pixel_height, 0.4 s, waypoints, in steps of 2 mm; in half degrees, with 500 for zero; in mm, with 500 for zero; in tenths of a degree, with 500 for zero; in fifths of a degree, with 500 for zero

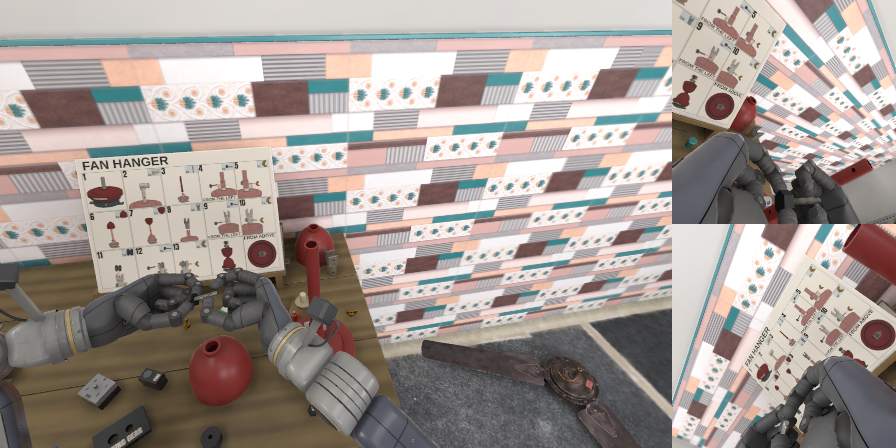R -191 344 300, -99 -14 4, 3 9 100, 7, tips 17 31 107, 18 63 108, 7 43 69, -10 41 61, -22 40 54. L -201 358 296, 99 14 -2, 1 -17 -98, 5, tips 18 -32 107, 19 -60 108, 6 -45 63, -10 -42 56, -22 -41 51. Base. Head 0 36. Camera 1378, 0 59 81, 100 0 0

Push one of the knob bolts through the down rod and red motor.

R204292517500500500499t500500500i500501500m500500505r500500502l500499504 L199301510500500500495t502483491i503517490m500500500r500499500l500500500 B500500500
